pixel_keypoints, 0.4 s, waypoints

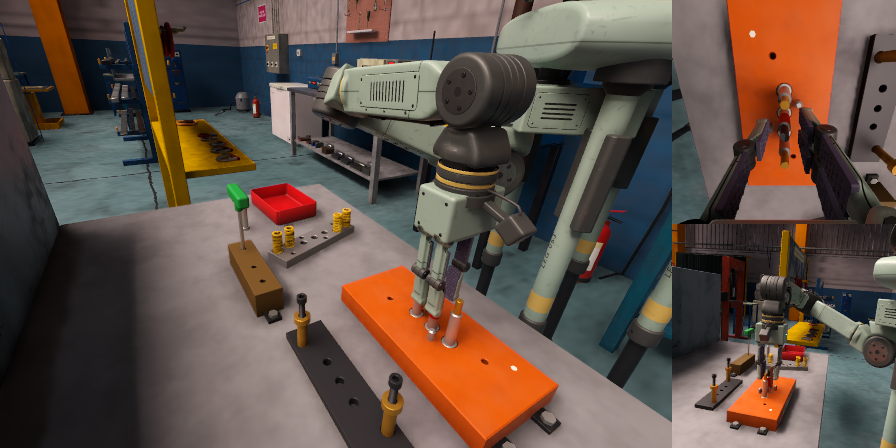R 138 89 433, -3 89 45, -87 20 -45, 32. Base. Camera 364, 3 -89 -45

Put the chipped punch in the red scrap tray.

R616498525613609521586626522 B500500500
